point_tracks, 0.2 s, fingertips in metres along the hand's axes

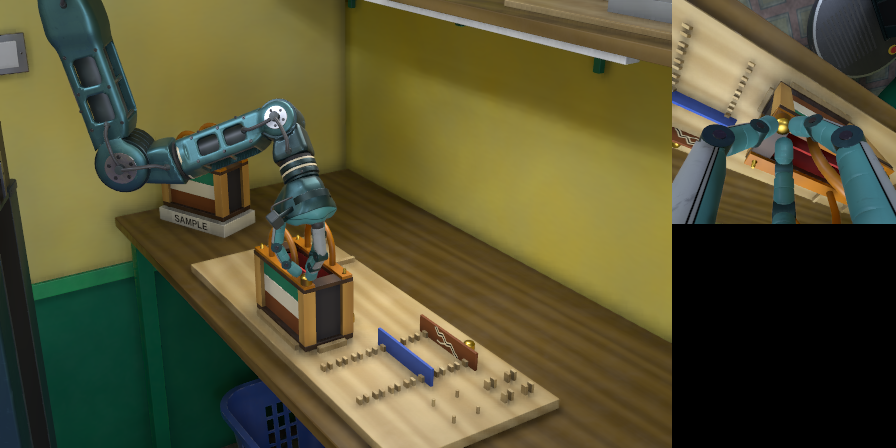R -50 72 1459, 0 92 40, -53 -34 78, 13, tips 0 -15 153, 12 7 153, -13 7 153. Base. Camera 813, -1 -92 -39
0: (303.7, 199.3, 1.411)
1: (309.9, 270.5, 1.446)
2: (299.8, 263.0, 1.472)
3 thumb: (0.000, -0.015, 0.153)
4 index: (0.012, 0.007, 0.153)
5 middle: (-0.013, 0.007, 0.153)
base: (0.000, 0.000, 0.000)

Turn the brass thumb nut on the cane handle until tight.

0: (303.5, 200.7, 1.412)
1: (312.9, 270.4, 1.451)
2: (296.0, 266.0, 1.466)
5 middle: (-0.012, 0.008, 0.152)
